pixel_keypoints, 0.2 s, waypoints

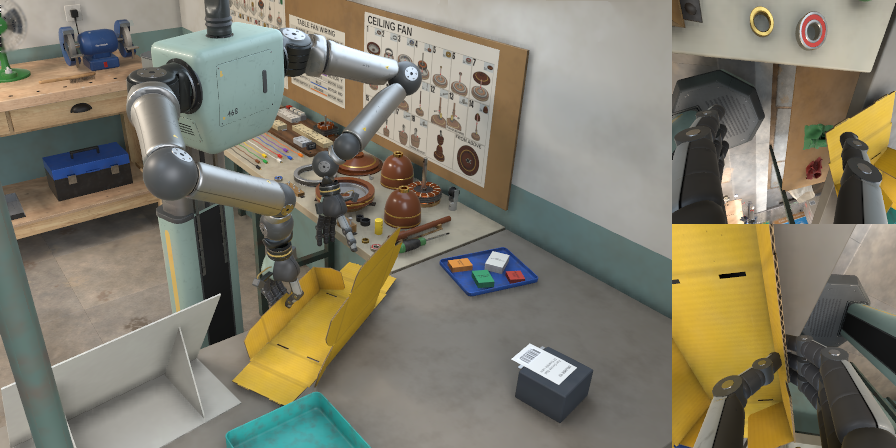R -127 190 1649, 3 82 58, -86 -27 43, 0, tips 0 -10 145, 23 4 145, 0 5 146, -23 5 147. L 9 54 1943, 16 95 25, 54 13 -83, 126, tips 0 76 145, 23 -74 147, 0 -74 147, -23 -74 147. Base. Camera 1834, 0 -87 -48

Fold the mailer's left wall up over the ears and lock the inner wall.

R444556499454616499444610501t500520490i500487494m500489495r500488494 L495472508516535507491527504t500500500m500500499r500500501 B500500500
